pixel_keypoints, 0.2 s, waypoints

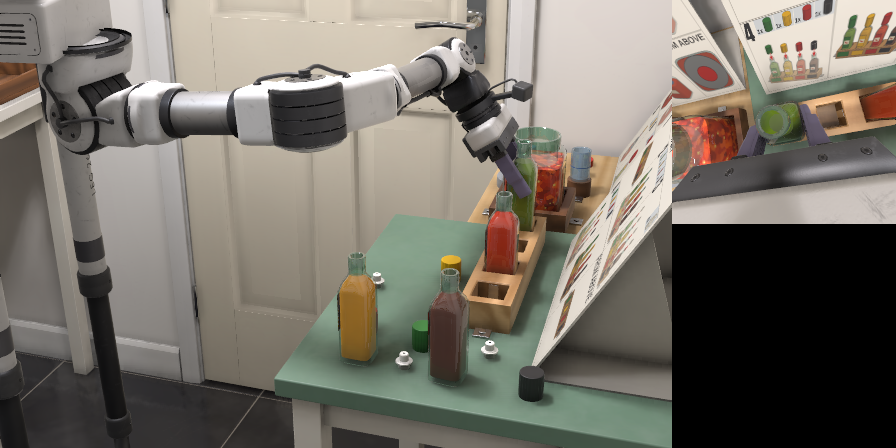R 299 -65 1578, 56 81 16, -34 40 -85, 44. Base. Camera 712, -3 -91 -41

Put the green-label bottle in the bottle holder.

R646366507689450504683469509 B500500500
